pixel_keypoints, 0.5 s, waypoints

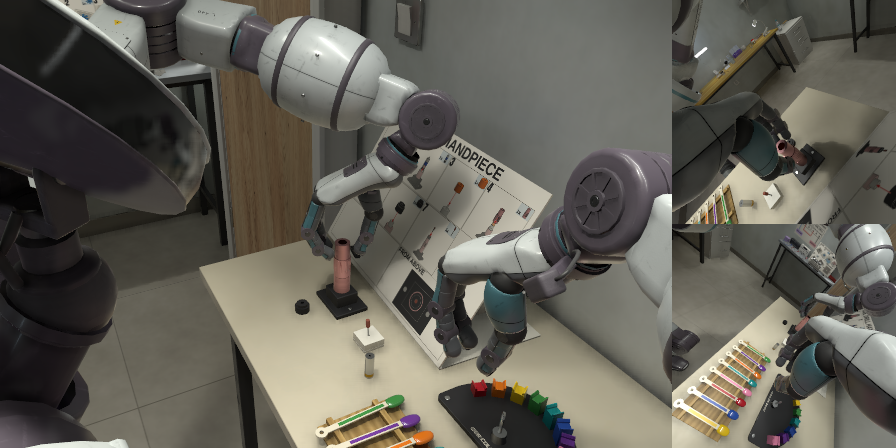R 148 133 628, 0 86 51, -55 -42 72, 17, tips 21 39 153, 34 77 155, 9 77 154. L 12 34 949, -2 86 50, 100 -2 6, 32, tips 21 -31 153, 34 -84 154, 8 -83 154. Camera 628, 1 -86 -51

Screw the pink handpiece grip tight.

R651544500651700497623667503t500500500i500501500m500500500 L507429501515518521497541480t500500500i500500500m500499500
